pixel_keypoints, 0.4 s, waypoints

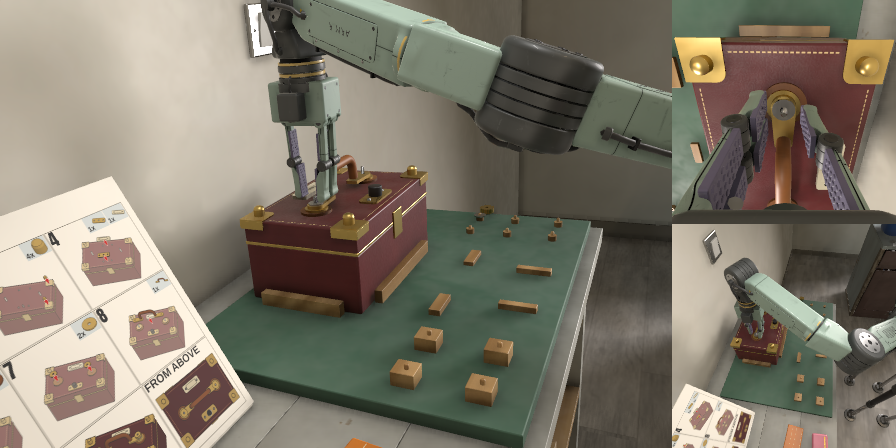R -32 -56 871, 9 94 34, -89 -8 45, 29. Camera 1223, -8 -94 -34

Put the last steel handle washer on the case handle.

R495252518519379516486378519
